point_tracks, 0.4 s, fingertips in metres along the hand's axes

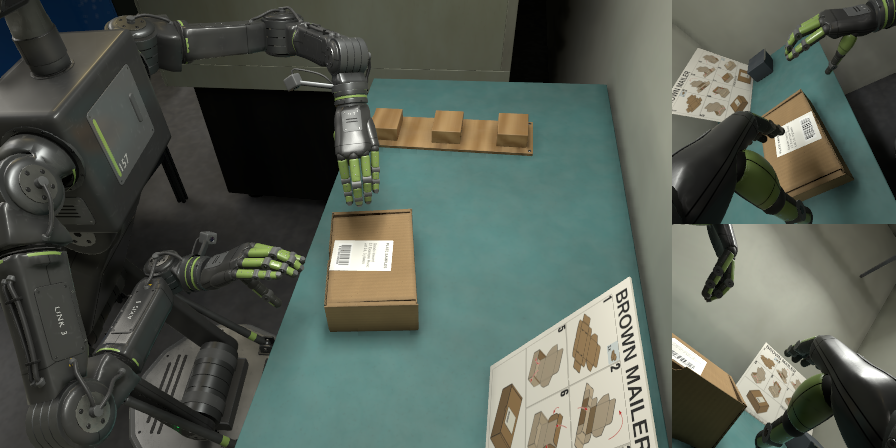R -85 99 929, 89 46 5, 37 -65 -66, 96, tips 15 -12 123, 21 106 124, 4 106 126, -13 106 122, -28 104 103. L 29 -84 1036, 11 72 68, -2 -69 73, 96, tips 15 12 123, 21 -101 126, 4 -107 125, -13 -107 122, -28 -104 102. Base. Camera 1690, -11 -71 -69
0: (221.3, 249.5, 0.924)
1: (274.8, 300.8, 0.968)
2: (296.0, 261.0, 0.891)
3 thumb: (0.015, -0.012, 0.123)
4 index: (0.021, 0.106, 0.124)
5 middle: (0.004, 0.106, 0.126)
6 ring: (-0.013, 0.106, 0.122)
7 little: (-0.028, 0.104, 0.103)
10: (343.6, 125.0, 0.954)
11: (349.0, 160.0, 1.078)
12: (351.6, 198.7, 0.994)
13 thumb: (0.015, 0.012, 0.123)
14 index: (0.021, -0.101, 0.126)
15 middle: (0.004, -0.107, 0.125)
16 ring: (-0.013, -0.107, 0.122)
17 little: (-0.028, -0.104, 0.102)
base: (0.000, 0.000, 0.000)

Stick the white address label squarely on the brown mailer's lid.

0: (205.5, 259.8, 0.859)
1: (263.4, 314.6, 0.903)
2: (285.2, 273.2, 0.825)
6 ring: (-0.012, 0.106, 0.122)
7 little: (-0.028, 0.104, 0.102)
10: (351.3, 91.2, 0.965)
11: (355.5, 129.4, 1.090)
12: (358.6, 165.3, 1.006)
13 thumb: (0.015, 0.012, 0.122)
14 index: (0.021, -0.106, 0.124)
16 ring: (-0.013, -0.106, 0.122)
17 little: (-0.028, -0.105, 0.102)
